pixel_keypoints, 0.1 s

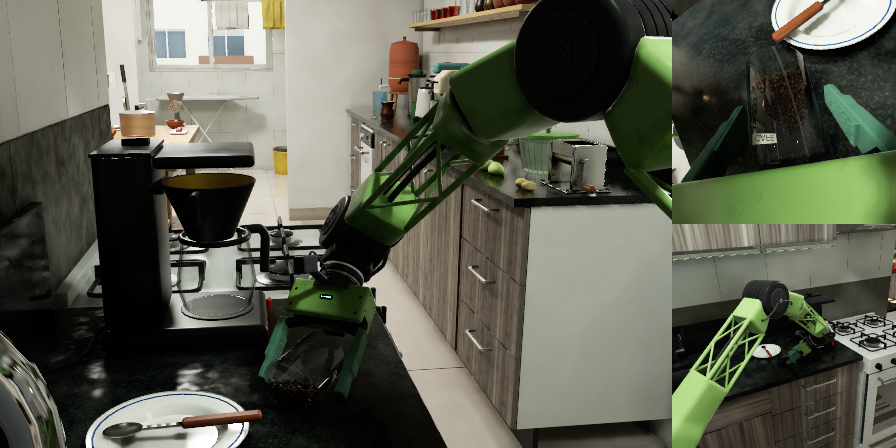R -41 200 895, -30 77 -56, -92 -9 38, 97. Base. Camera 428, 0 -97 -24

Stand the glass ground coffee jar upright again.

R495615500496740507439723493 B500500500
